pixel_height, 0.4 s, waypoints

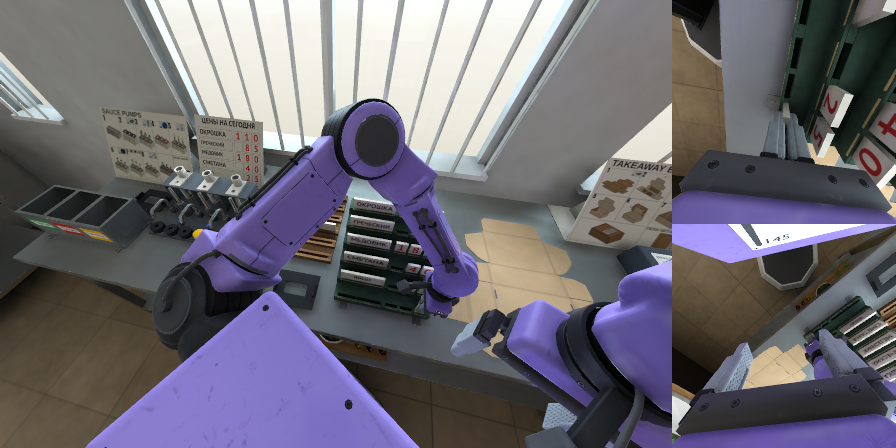R 197 314 24, 0 100 0, -73 0 68, 94. L 244 626 210, 0 100 0, 21 0 98, 7. Base. Head 43 51. Camera 695, 0 78 63, 100 0 0

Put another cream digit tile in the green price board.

R504376381 L422307059499500501493 B500500500 E500498
